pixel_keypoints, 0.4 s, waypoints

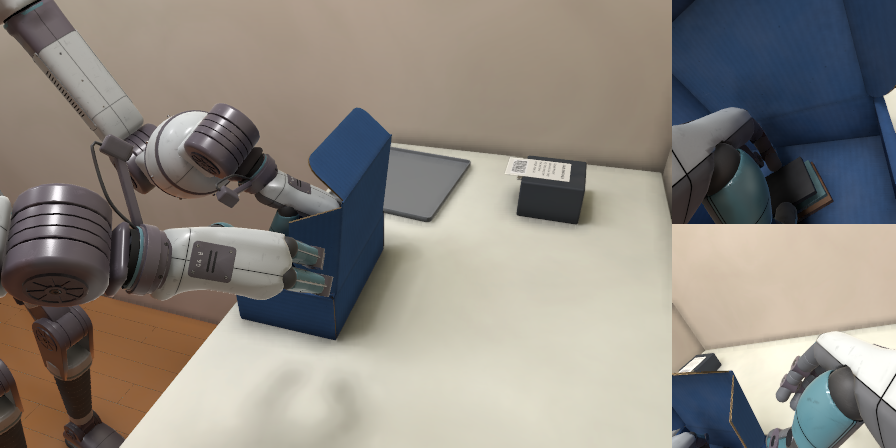R -58 47 652, 30 15 94, 94 14 -32, 34, tips 22 30 153, 30 85 155, 6 85 154. L -35 66 911, 5 85 53, -98 13 -12, 26, tips 24 -26 134, 25 -89 136, 9 -56 81. Base. Camera 1370, -5 -85 -53

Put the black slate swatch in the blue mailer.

R403545500432554499469564501t500500500i500500500 L473474508469569508488565506t500498499i500504499m500500500 B500500500
